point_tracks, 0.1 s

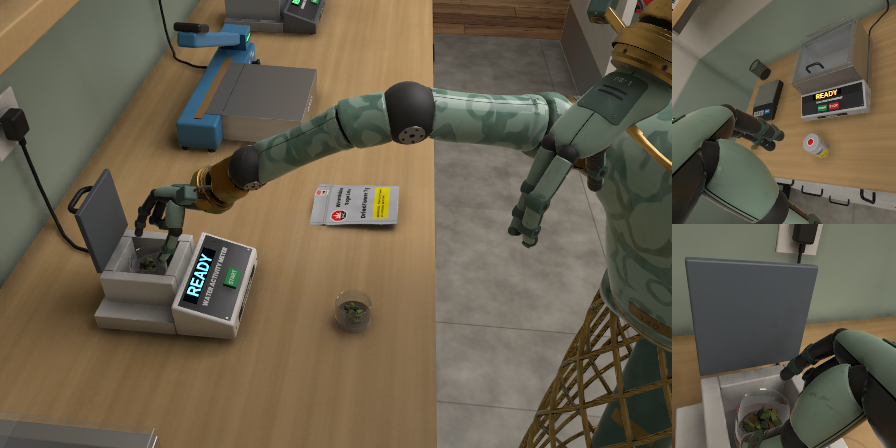R -261 26 917, -46 85 26, -64 -52 56, 37, tips 14 5 104, 13 72 106, 5 37 56. L 186 -17 536, 0 76 65, 78 -40 48, 81, tips 13 10 103, 18 -89 104, 3 -89 105. Camera 720, 1 -76 -65
0: (184.6, 167.3, 0.886)
1: (160.2, 252.1, 0.901)
2: (140.8, 230.5, 0.933)
3: (0.014, 0.005, 0.104)
4: (0.013, 0.072, 0.106)
5: (0.005, 0.037, 0.056)
10: (598.8, 69.5, 0.458)
11: (595.7, 179.8, 0.560)
12: (520.8, 227.3, 0.512)
13: (0.013, 0.010, 0.103)
14: (0.018, -0.089, 0.104)
15: (0.003, -0.089, 0.105)

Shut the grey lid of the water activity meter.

0: (193.3, 157.9, 0.870)
1: (170.0, 244.1, 0.890)
2: (148.1, 221.8, 0.919)
3: (0.013, 0.006, 0.104)
4: (0.013, 0.073, 0.106)
5: (0.005, 0.037, 0.061)
10: (599.6, 69.8, 0.458)
11: (596.1, 180.1, 0.560)
12: (521.3, 227.5, 0.512)
